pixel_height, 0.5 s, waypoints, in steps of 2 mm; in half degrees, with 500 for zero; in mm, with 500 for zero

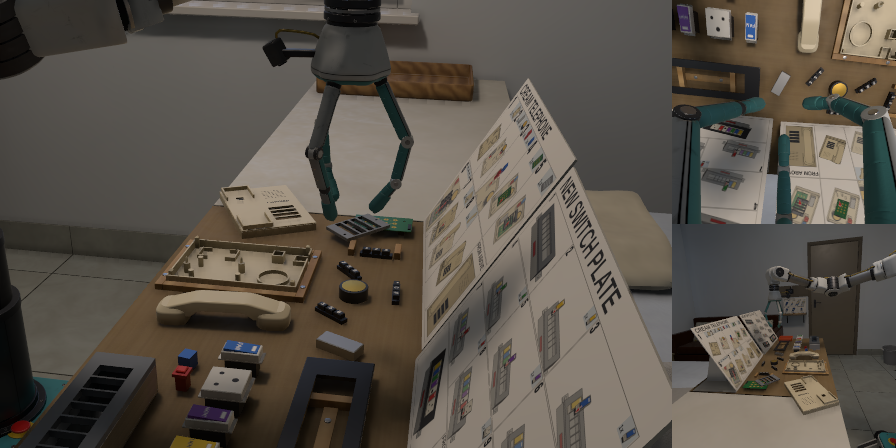R 19 316 800, 0 100 0, 54 0 84, 51, tips 0 -32 199, 28 16 200, -28 16 200. Camera 1295, 1 40 92, 100 -2 0

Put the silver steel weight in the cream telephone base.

R342298425499500501501t500500500i500500500m500500500
